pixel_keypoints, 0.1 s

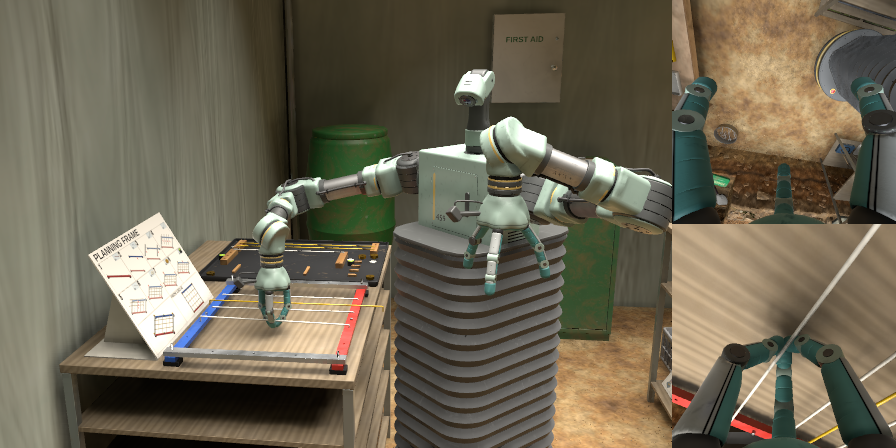R -164 257 1820, 1 99 15, 14 -15 98, 0, tips 0 -7 146, 6 3 147, -6 4 146. L 300 90 1264, 2 97 26, -56 -20 80, 142, tips 0 82 147, 71 -41 147, -71 -41 147. Base. Camera 743, -2 -97 -26

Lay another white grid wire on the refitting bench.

R436582501t500505497i492495496m507496496 L665477500631556500697590500 B500500500
